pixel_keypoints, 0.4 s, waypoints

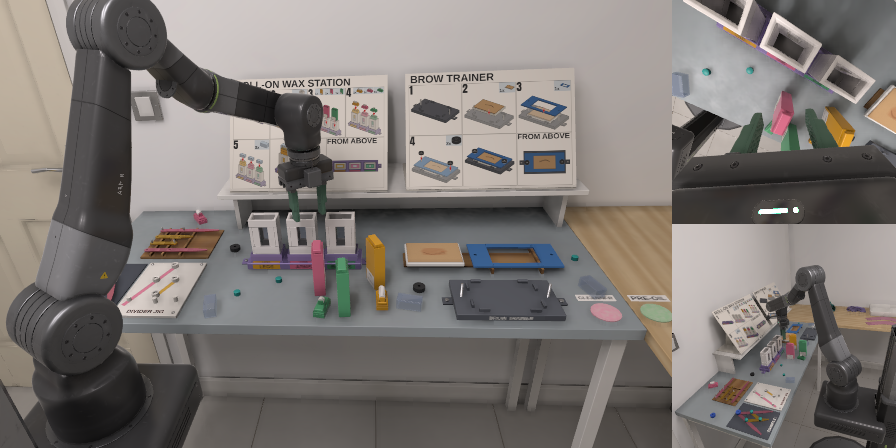R -60 -27 1038, 5 88 48, 87 -27 41, 54. Base. Camera 1504, -5 -88 -48

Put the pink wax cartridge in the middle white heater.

R474429475462506489495502465
